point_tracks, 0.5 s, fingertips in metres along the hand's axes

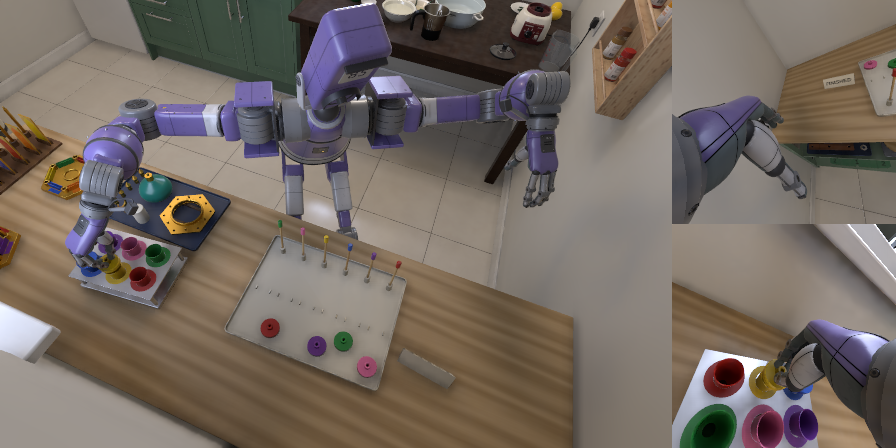R -567 86 874, -6 56 83, -60 64 -48, 6, tips 15 36 124, 24 56 126, 6 58 125, -10 44 55. L 451 -99 875, -5 56 83, -15 -82 55, 96, tips 15 12 123, 21 -106 124, 4 -106 125, -13 -107 122. Base. Camera 944, 5 -56 -83
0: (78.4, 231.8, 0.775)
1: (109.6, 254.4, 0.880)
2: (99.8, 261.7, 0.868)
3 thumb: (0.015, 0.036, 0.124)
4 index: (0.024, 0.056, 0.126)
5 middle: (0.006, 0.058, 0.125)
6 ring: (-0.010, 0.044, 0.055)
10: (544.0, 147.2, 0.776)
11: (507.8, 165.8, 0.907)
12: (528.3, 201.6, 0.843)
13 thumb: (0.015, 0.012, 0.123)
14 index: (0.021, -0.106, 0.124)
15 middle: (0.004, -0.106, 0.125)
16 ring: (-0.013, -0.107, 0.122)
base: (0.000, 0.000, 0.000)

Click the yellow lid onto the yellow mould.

0: (83.0, 236.9, 0.791)
1: (112.0, 259.3, 0.895)
2: (104.8, 264.9, 0.885)
3 thumb: (0.018, 0.049, 0.120)
4 index: (0.022, 0.048, 0.123)
5 middle: (0.006, 0.052, 0.122)
